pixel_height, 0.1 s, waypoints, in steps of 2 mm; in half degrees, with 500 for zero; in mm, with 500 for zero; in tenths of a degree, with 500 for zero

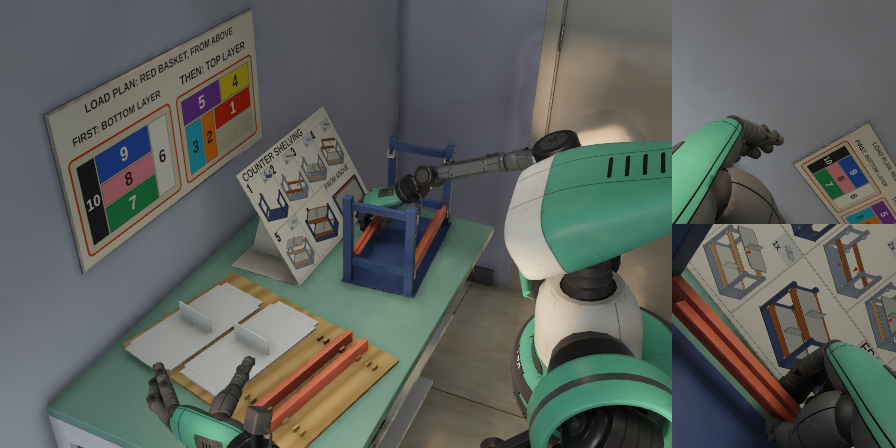R 73 1035 1590, -16 97 18, -96 -19 19, 10, tips 15 33 124, 21 59 124, 4 57 124, -13 54 121, -27 57 110. L -185 694 735, -7 -5 100, 100 -6 7, 96, tips 15 12 123, 21 -106 124, 4 -106 125, -13 -107 122, -28 -104 102. Base. Camera 1886, -1 54 84, 100 2 0

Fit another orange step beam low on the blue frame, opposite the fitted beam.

R370229425500500500514t500493500i500508501m500510501r500511500l500510500 L203368596500500500500 B499500500
